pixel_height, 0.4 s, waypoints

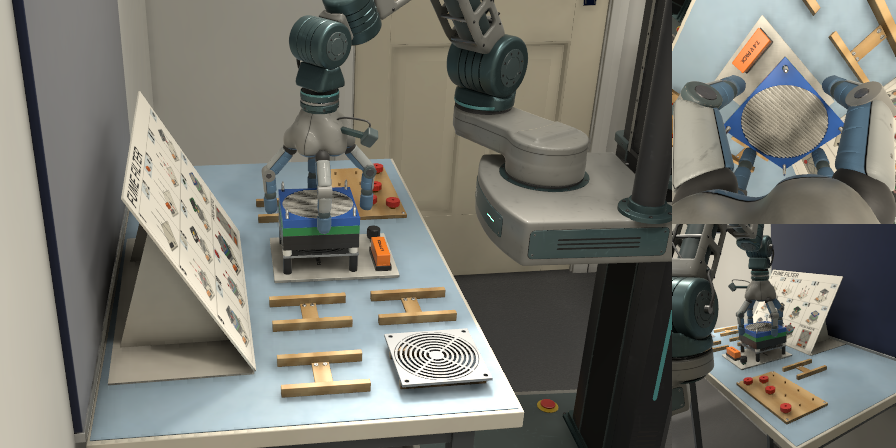R -19 590 1295, 0 100 0, -99 0 -12, 133, tips 0 -76 157, 76 0 157, 0 76 157, -76 0 157. Base. Camera 696, 1 44 90, 100 -1 0

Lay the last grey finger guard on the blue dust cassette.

R324181149500500500499t500501500i501500500m500500500r499500500 B500500500
